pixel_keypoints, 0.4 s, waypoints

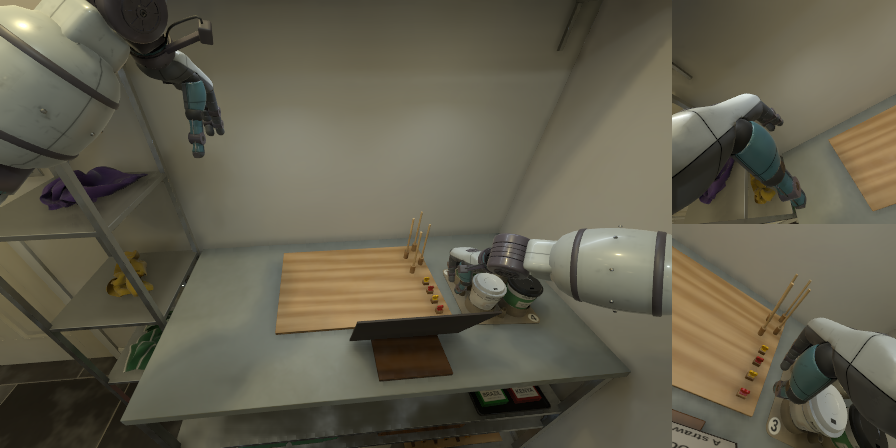R 370 181 824, 1 80 60, -4 -60 80, 11, tips 21 35 154, 23 79 155, 8 54 93. L -276 -186 572, 0 81 58, 12 58 -81, 119, tips 22 14 152, 30 -130 154, 6 -130 154. Base. Camera 746, 0 -81 -58

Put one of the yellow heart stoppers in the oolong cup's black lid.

R609558537602602538601595528t500502500i500499500m500500500 L354275501 B500500500
